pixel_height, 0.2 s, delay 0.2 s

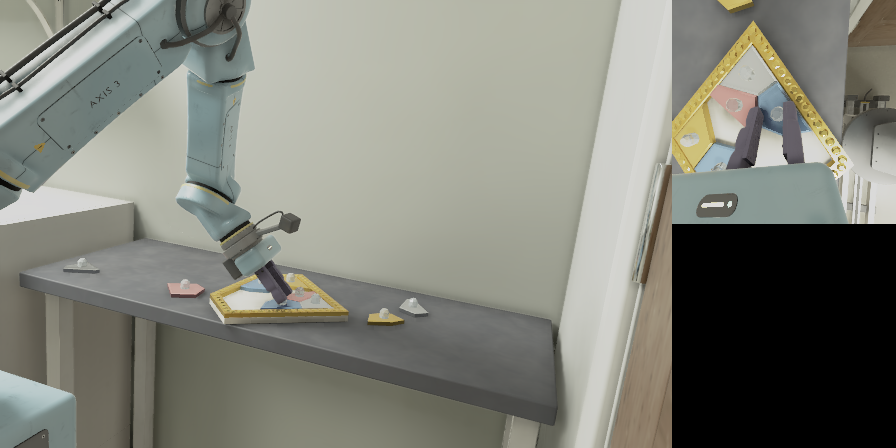R -63 291 814, 64 76 -10, -16 0 -99, 24. Camera 329, 2 20 98, 100 -9 0

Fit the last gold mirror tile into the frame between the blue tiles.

R283279062500496500504
